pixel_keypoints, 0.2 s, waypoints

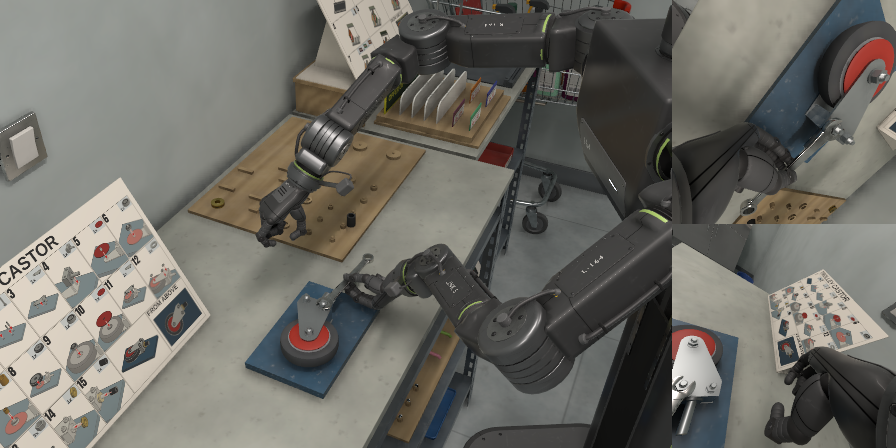R -94 34 1265, 0 79 61, -88 29 -38, 15, tips 14 20 91, 14 59 91, 5 36 62, -9 34 56, -18 33 50. L 24 102 1305, -82 -34 46, -1 -80 -60, 1, tips 14 -35 104, 20 -49 105, 6 -49 105, -8 -35 48, -18 -34 44. Base. Camera 938, 0 -79 -61

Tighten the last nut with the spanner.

R443444500456522501436532499t499500500i500500500m500500500r500500500l500500500 L569621501513573498513589501t500502500i500498500m500499500r500500501l500500501 B500500500
